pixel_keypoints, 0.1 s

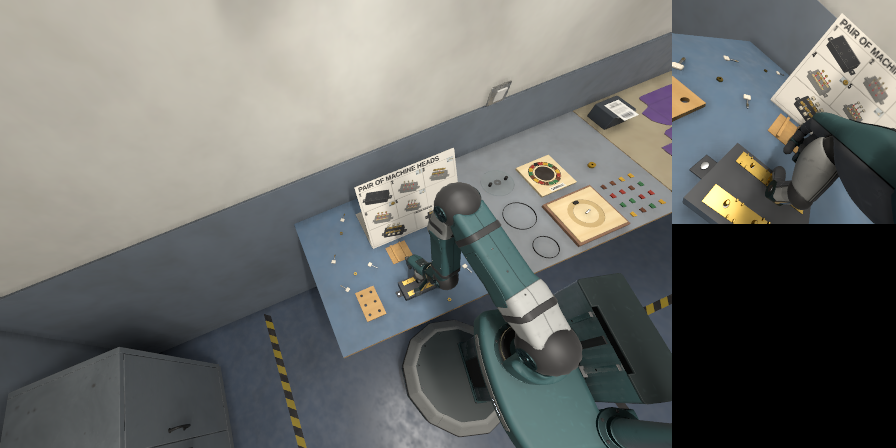R 297 190 1182, 5 51 86, -38 -79 49, 13, tips 17 27 107, 17 67 108, 7 43 74. Base. Camera 1205, -13 -48 -87

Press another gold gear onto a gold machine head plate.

R567541518567567514561553518t500501500i501500500m500500500 B500500500
